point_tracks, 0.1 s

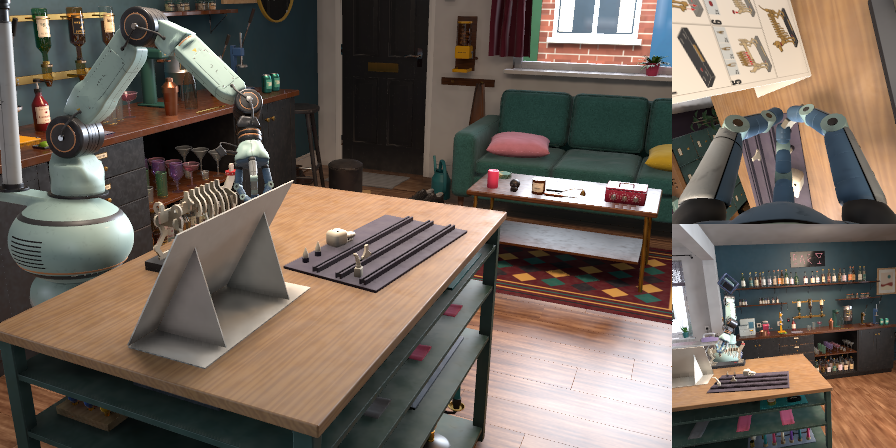R -205 -64 1753, 10 96 -25, -13 26 96, 9, tips 0 -10 147, 12 6 146, -13 6 146. Base. Camera 683, 0 -95 -32
0: (250.3, 152.8, 1.783)
1: (253.9, 195.8, 1.739)
2: (253.8, 199.2, 1.767)
3: (0.000, -0.010, 0.147)
4: (0.012, 0.006, 0.146)
5: (-0.013, 0.006, 0.146)
base: (0.000, 0.000, 0.000)

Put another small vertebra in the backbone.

0: (235.5, 146.4, 1.786)
1: (233.5, 189.8, 1.746)
2: (234.7, 192.2, 1.766)
3: (0.000, -0.010, 0.146)
4: (0.004, 0.005, 0.143)
5: (-0.005, 0.006, 0.143)
